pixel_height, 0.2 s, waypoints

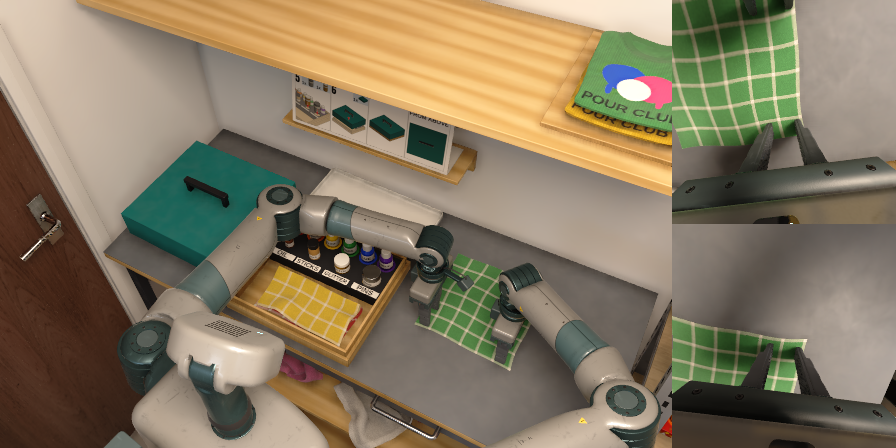R 287 1390 770, 0 100 0, -51 0 -86, 40. L 127 1390 874, 0 100 1, -51 1 -86, 40. Base. Camera 1404, -5 77 64, 100 7 0

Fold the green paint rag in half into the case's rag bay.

R505345025500500500501 L429309026500500500501 B500500500
